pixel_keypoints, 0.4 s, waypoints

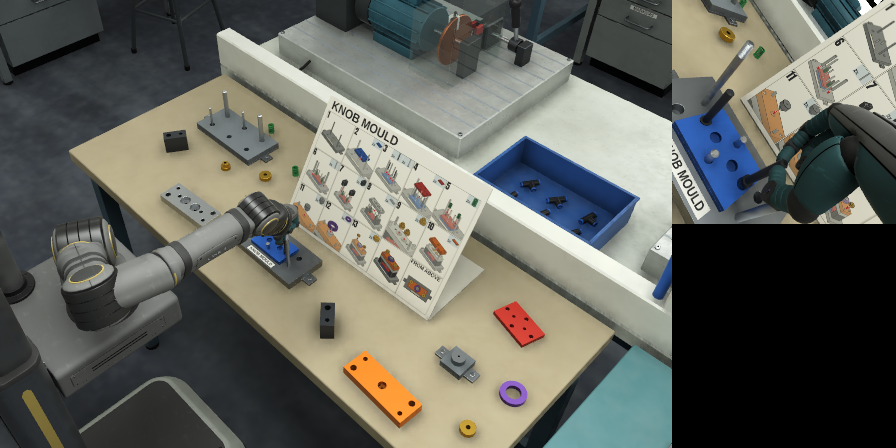R -103 27 1478, 2 65 76, 44 -69 58, 0, tips 15 29 90, 15 46 92, 6 35 58. Base. Camera 1151, 0 -70 -71

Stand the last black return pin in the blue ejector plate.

R446464504448527504452517504t500503499i500498499m500500500 B500500500
